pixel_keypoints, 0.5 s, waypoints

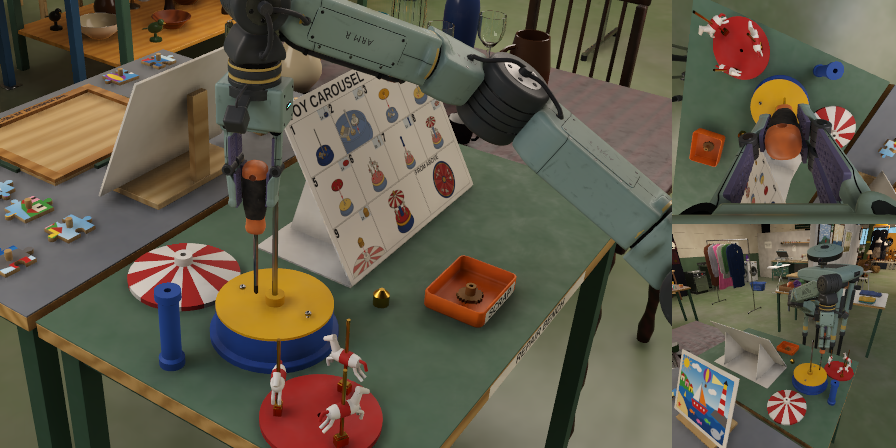R -103 -44 1158, -4 87 49, -97 -15 18, 31. Base. Camera 835, 4 -85 -52

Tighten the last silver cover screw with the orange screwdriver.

R459318502473439519449456489 B500500500
